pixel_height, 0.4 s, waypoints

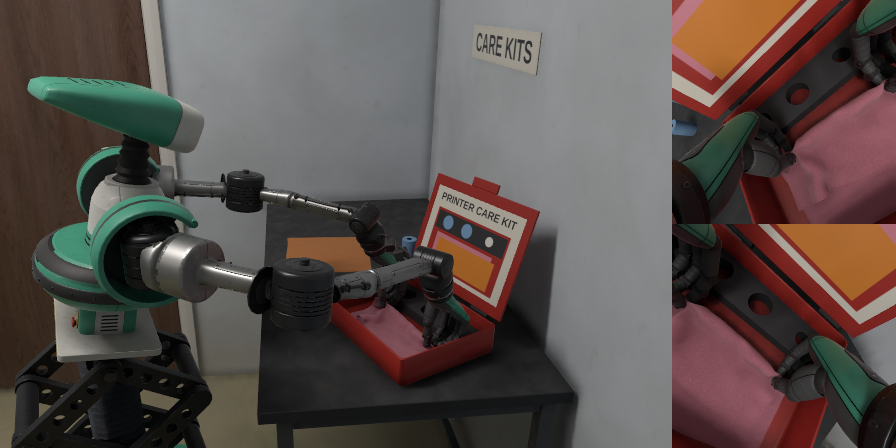R 204 685 1029, -27 96 -11, 77 28 57, 0, tips 20 38 125, 20 52 121, 5 45 116, -11 42 110, -23 44 102. L 118 679 1190, -23 96 -16, -89 -27 -37, 0, tips 18 -38 125, 20 -52 121, 5 -44 115, -11 -42 111, -22 -45 101. Base. Camera 716, 0 37 93, 100 0 0

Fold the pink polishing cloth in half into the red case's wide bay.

R424333058502500494500t501513496i501490495m500498498r500501500l500500500 L376293069504500495500t501487495i500511494m500501499r500500500l500500500
